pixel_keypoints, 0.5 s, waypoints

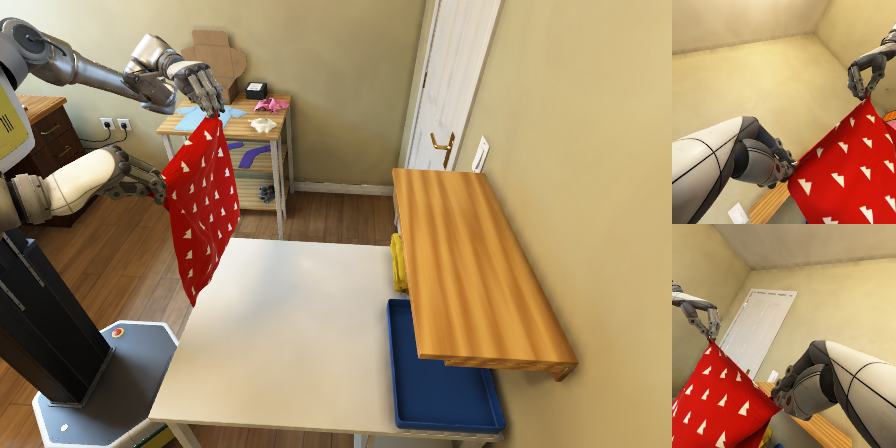R -305 -59 597, 41 22 88, 66 -74 -13, 0, tips 18 47 133, 26 54 136, 6 52 136, -11 47 129. L -290 -261 829, 51 84 19, -61 19 77, 0, tips 19 -55 133, 28 -63 138, 7 -53 136, -11 -52 131. Base. Camera 1697, 4 -75 -65

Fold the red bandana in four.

R244406499314453500322439500t505536479i492475487m499487492r500500500 L345261504373335503376329502t504466479i492531486m498514492r500499500 B500500500
